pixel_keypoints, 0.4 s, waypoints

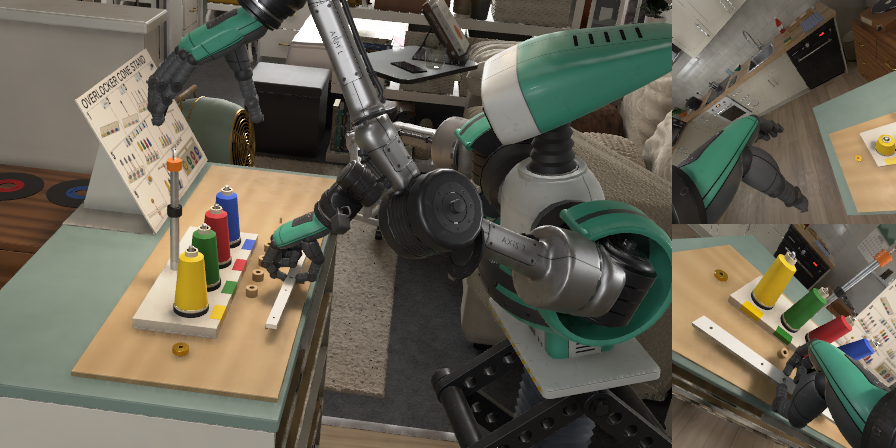R -79 101 1472, -7 89 46, -99 -12 8, 5, tips 18 32 107, 18 60 108, 7 43 68, -10 40 61, -21 39 55. L -157 -137 1038, -8 90 43, 99 1 17, 96, tips 15 12 123, 21 -106 124, 4 -106 125, -13 -107 122, -28 -104 102. Base. Camera 1627, 8 -90 -43

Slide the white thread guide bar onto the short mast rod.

R445428480448524480436521480t501512494i503487493m500500497r500501497l500501498 L374186500
